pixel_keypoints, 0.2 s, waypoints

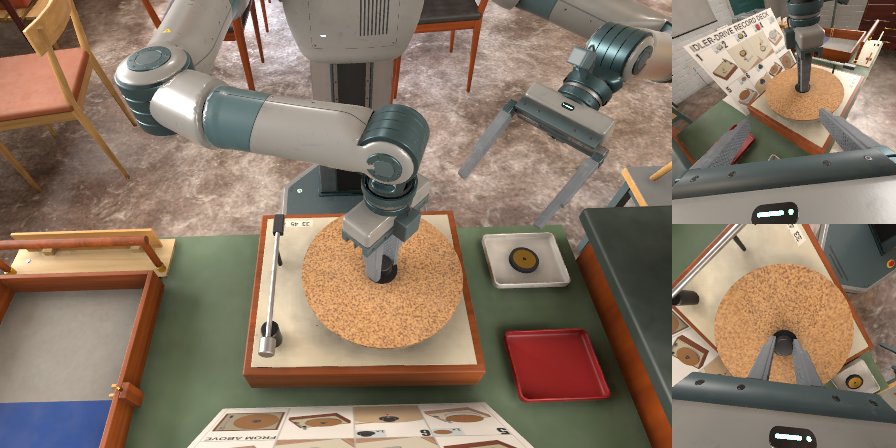R 73 65 694, 4 60 80, 70 -59 40, 31. L 257 -46 669, -59 79 15, -67 -58 46, 128. Base. Camera 1514, -4 -60 -80

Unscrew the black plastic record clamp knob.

R549491498531576496559541501 L715359500 B500500500
